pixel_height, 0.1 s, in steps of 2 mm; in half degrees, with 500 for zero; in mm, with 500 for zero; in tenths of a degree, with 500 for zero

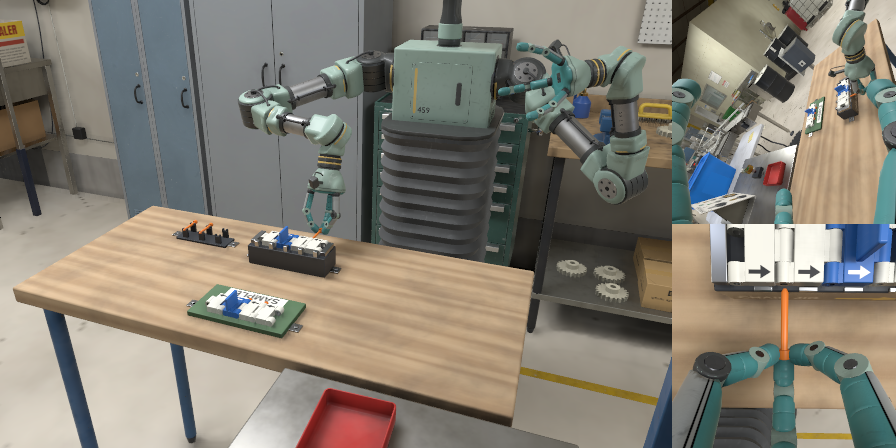R -39 613 1259, -12 93 -33, -64 18 74, 3, tips 0 -12 146, 11 6 146, -3 2 145. L 393 251 1212, -98 12 -15, -10 37 93, 142, tips 0 82 147, 71 -41 147, -71 -41 147. Base. Camera 1571, 0 43 90, 100 1 0

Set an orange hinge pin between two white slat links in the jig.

R320229479500500500497t500510495i489490493m507496496 L518084660500500500500 B500500500
